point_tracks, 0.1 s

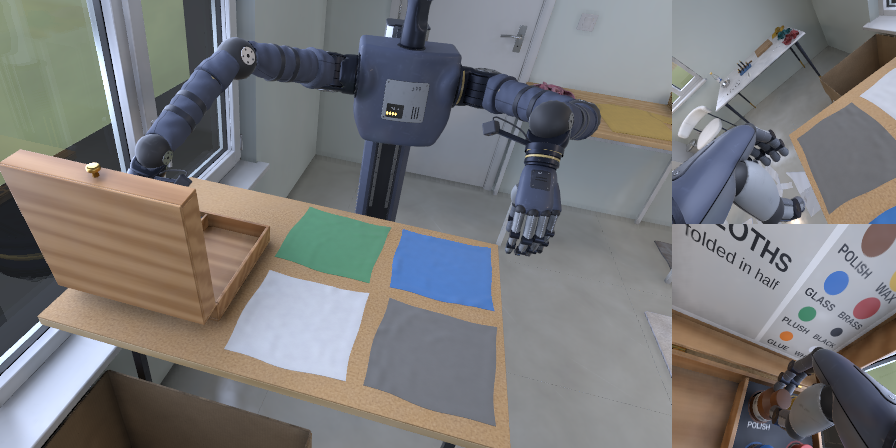R -436 62 973, -9 81 58, -52 46 -72, 18, tips 15 30 124, 23 61 126, 6 63 125, -10 43 56, -22 42 51. L 333 24 859, -9 81 58, 25 -54 80, 56, tips 15 -12 124, 21 -82 126, 4 -82 125, -12 -83 122, -28 -85 109. Base. Camera 1569, 9 -81 -58
0: (121.3, 205.2, 0.904)
1: (138.8, 247.5, 0.987)
2: (124.0, 256.4, 0.959)
3: (0.015, 0.030, 0.124)
4: (0.023, 0.061, 0.126)
5: (0.006, 0.063, 0.125)
6: (-0.010, 0.043, 0.056)
7: (-0.022, 0.042, 0.051)
10: (533.0, 180.7, 0.790)
11: (510.0, 224.5, 0.889)
12: (512.5, 247.2, 0.829)
13: (0.015, -0.012, 0.124)
14: (0.021, -0.082, 0.126)
15: (0.004, -0.082, 0.125)
16: (-0.012, -0.083, 0.122)
17: (-0.028, -0.085, 0.109)
base: (0.000, 0.000, 0.000)

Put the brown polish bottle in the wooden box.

0: (121.9, 206.3, 0.906)
1: (136.3, 250.2, 0.984)
2: (127.5, 255.5, 0.967)
3: (0.017, 0.049, 0.118)
4: (0.021, 0.050, 0.122)
5: (0.006, 0.054, 0.121)
6: (-0.011, 0.042, 0.056)
7: (-0.021, 0.041, 0.052)
10: (533.2, 180.7, 0.790)
11: (510.1, 224.5, 0.890)
12: (512.6, 247.3, 0.829)
13: (0.015, -0.011, 0.124)
14: (0.021, -0.082, 0.125)
15: (0.004, -0.083, 0.125)
17: (-0.027, -0.085, 0.109)
